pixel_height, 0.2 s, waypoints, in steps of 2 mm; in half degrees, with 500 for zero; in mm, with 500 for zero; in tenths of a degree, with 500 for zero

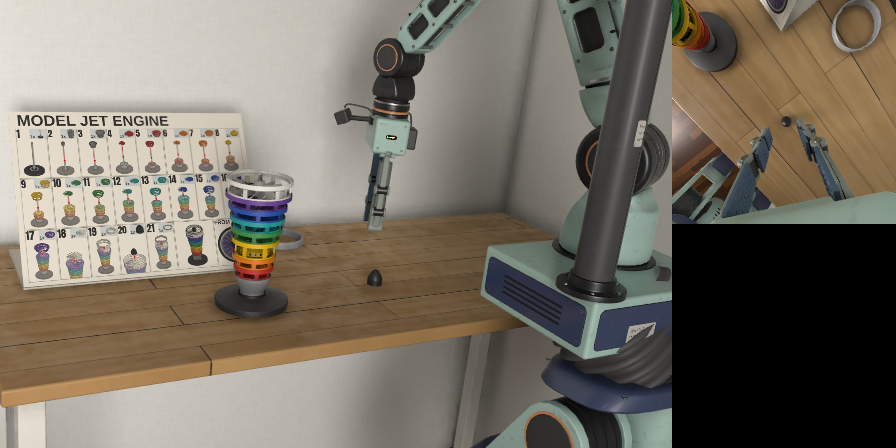R 108 405 1388, -4 100 0, -10 -1 100, 44. Base. Camera 1300, 3 30 95, 100 -10 0

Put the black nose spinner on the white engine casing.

R378235427501495496500 B500500500
